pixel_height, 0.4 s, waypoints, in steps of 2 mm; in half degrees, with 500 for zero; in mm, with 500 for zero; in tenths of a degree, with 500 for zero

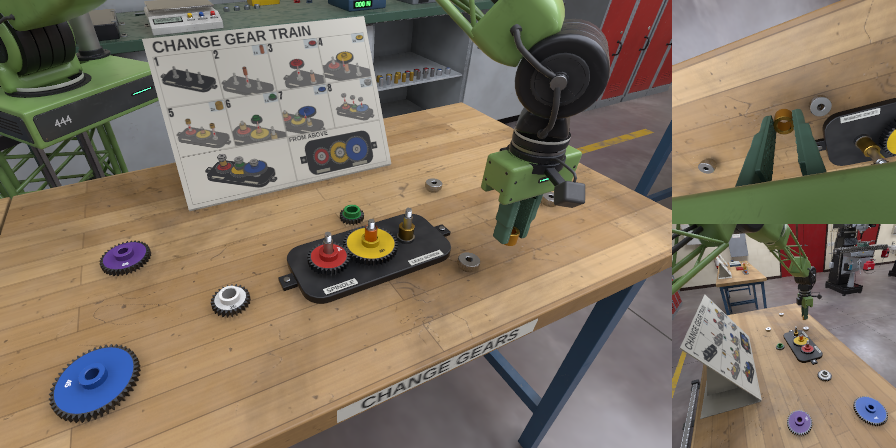R 248 380 452, 1 100 0, -93 0 -38, 23. Base. Camera 1279, -1 61 79, 100 2 0

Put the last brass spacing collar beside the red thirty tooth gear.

R399226465500500500477 B500500500
